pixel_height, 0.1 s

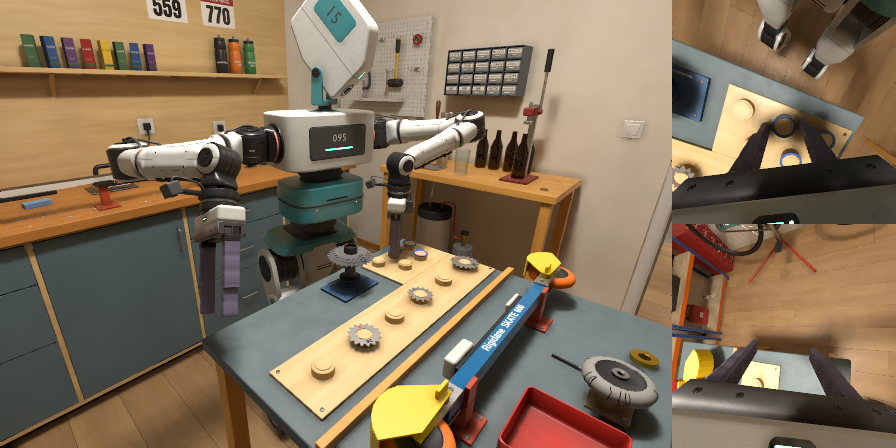R -201 349 508, 4 86 -51, -61 42 67, 96. L 180 455 975, 0 100 0, 25 0 97, 56. Base. Camera 481, 0 36 93, 100 0 0

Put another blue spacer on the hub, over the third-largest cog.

R217307132 L394247026500500500460
